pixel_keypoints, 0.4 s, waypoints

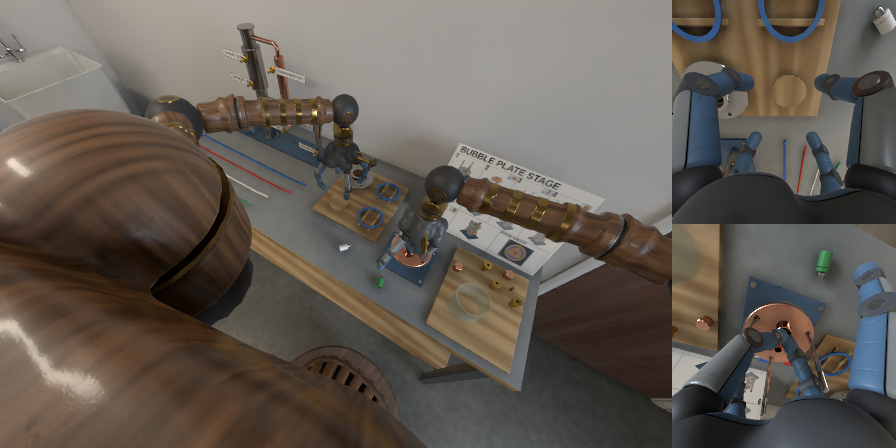R 236 74 768, 0 57 82, -52 -70 49, 0, tips 0 -6 178, 120 0 175, 0 6 178, -118 0 176. L 22 -155 914, 0 57 82, 21 80 -56, 117, tips 0 68 179, 68 0 179, 0 -68 179, -68 0 179. Camera 1610, 0 -57 -82

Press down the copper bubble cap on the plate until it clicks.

R588493470581535465571519481t500480502i518500488m500520500r477500486 L506399503510458499501416505t500500500i500500500m500500500r500500500
